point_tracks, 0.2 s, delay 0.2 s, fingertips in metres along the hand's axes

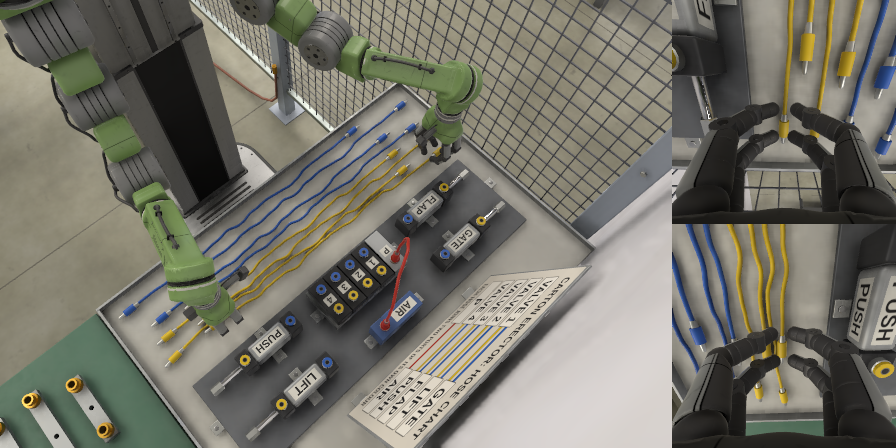R -241 189 1123, 1 39 92, 66 69 -30, 9, tips 18 -14 145, 18 12 144, -18 12 145, -18 -12 145. L 241 -181 1305, -3 42 91, -68 -68 29, 11, tips 18 14 146, 18 -13 145, -18 -13 145, -18 12 145. Base. Camera 1159, 1 -40 -91
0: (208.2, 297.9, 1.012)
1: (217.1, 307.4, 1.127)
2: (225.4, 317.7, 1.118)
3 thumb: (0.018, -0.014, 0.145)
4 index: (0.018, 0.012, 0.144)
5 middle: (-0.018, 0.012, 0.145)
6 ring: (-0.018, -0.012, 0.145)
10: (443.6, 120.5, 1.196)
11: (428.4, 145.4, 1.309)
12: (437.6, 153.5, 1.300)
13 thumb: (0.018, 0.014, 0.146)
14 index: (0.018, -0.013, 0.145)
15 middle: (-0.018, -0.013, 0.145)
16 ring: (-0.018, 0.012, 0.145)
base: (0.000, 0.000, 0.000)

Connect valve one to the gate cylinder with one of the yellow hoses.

0: (210.8, 301.4, 1.034)
1: (218.5, 309.1, 1.150)
2: (228.1, 321.7, 1.139)
3 thumb: (0.018, -0.016, 0.146)
4 index: (0.018, 0.016, 0.146)
5 middle: (-0.018, 0.017, 0.146)
6 ring: (-0.018, -0.016, 0.146)
10: (441.5, 125.6, 1.216)
11: (425.9, 149.1, 1.330)
12: (436.6, 158.5, 1.319)
13 thumb: (0.018, 0.016, 0.147)
14 index: (0.018, -0.016, 0.147)
15 middle: (-0.018, -0.017, 0.147)
16 ring: (-0.018, 0.016, 0.147)
